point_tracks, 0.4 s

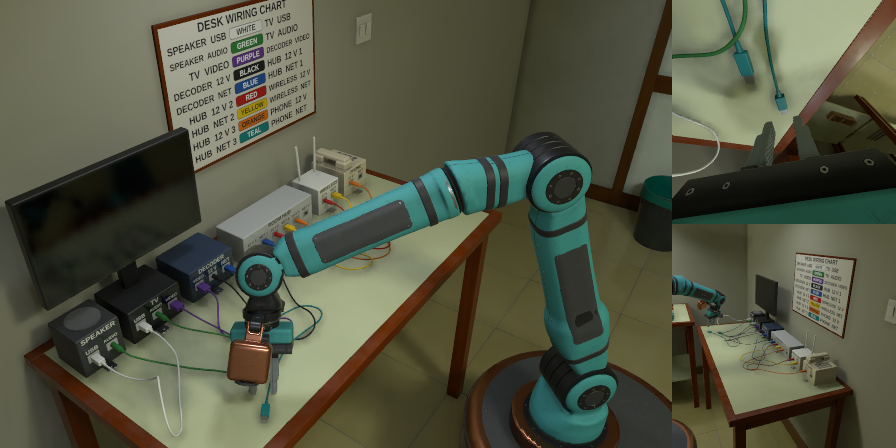R -135 304 1098, 0 98 18, 100 0 0, 27. Base. Camera 915, 0 -84 -54
0: (261.2, 324.4, 1.077)
1: (250.2, 385.6, 1.098)
2: (275.2, 385.6, 1.098)
base: (0.000, 0.000, 0.000)

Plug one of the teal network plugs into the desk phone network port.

0: (263.3, 338.3, 1.119)
1: (251.3, 400.9, 1.121)
2: (275.7, 400.9, 1.121)
